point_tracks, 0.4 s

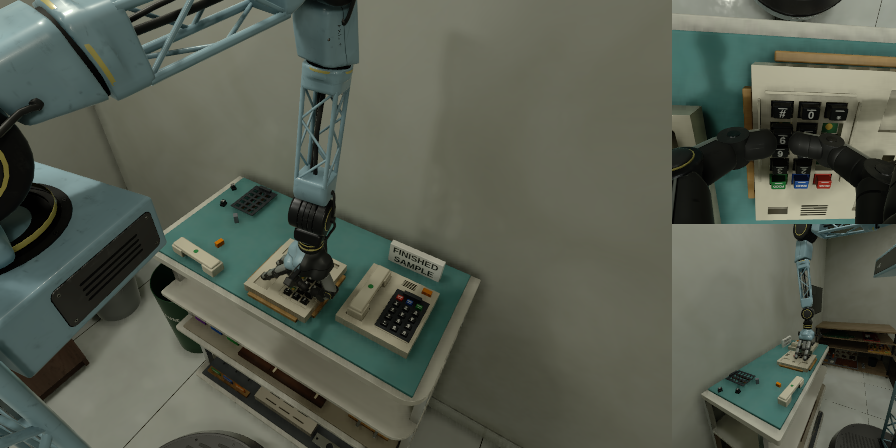R -71 175 1050, -7 72 69, -85 -41 33, 10, tips 0 -19 158, 30 120 162, 0 14 160, -30 116 164. Base. Camera 896, 3 -74 -68
0: (309.1, 260.1, 0.967)
1: (312.5, 292.7, 1.045)
2: (303.2, 287.4, 1.055)
3: (0.000, -0.019, 0.158)
4: (0.030, 0.120, 0.162)
5: (0.000, 0.014, 0.160)
6: (-0.030, 0.116, 0.164)
base: (0.000, 0.000, 0.000)

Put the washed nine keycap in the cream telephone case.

0: (309.4, 261.6, 0.970)
1: (312.2, 293.7, 1.049)
2: (304.0, 289.0, 1.057)
3: (0.000, -0.018, 0.158)
4: (0.030, 0.119, 0.162)
5: (0.000, 0.013, 0.159)
